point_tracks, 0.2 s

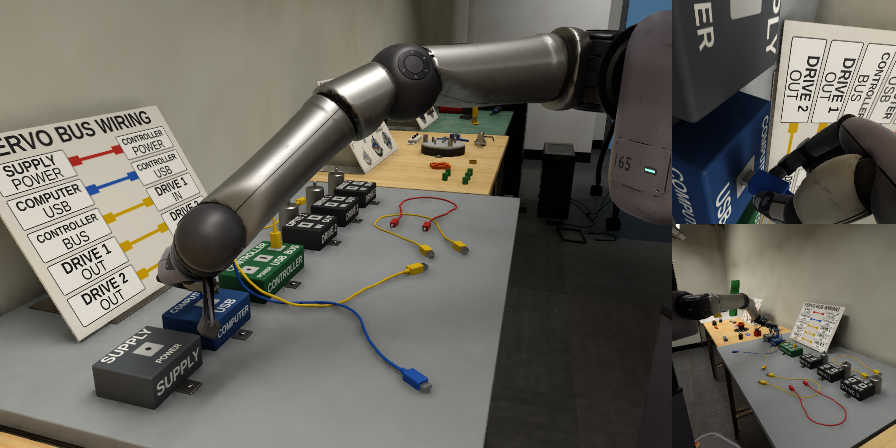R -177 87 770, 26 40 88, -94 -9 32, 4, tips 13 28 104, 13 51 106, 6 38 52, -8 37 47. Base. Camera 1209, 0 -95 -31
0: (155.5, 256.6, 0.665)
1: (211.3, 288.5, 0.766)
2: (195.7, 286.3, 0.774)
3: (0.013, 0.028, 0.104)
4: (0.013, 0.051, 0.106)
5: (0.006, 0.038, 0.052)
6: (-0.008, 0.037, 0.047)
base: (0.000, 0.000, 0.000)

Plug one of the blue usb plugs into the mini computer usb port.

0: (158.4, 264.3, 0.667)
1: (212.3, 295.1, 0.769)
2: (199.6, 292.8, 0.776)
3: (0.019, 0.059, 0.089)
4: (0.020, 0.018, 0.086)
6: (-0.008, 0.037, 0.046)
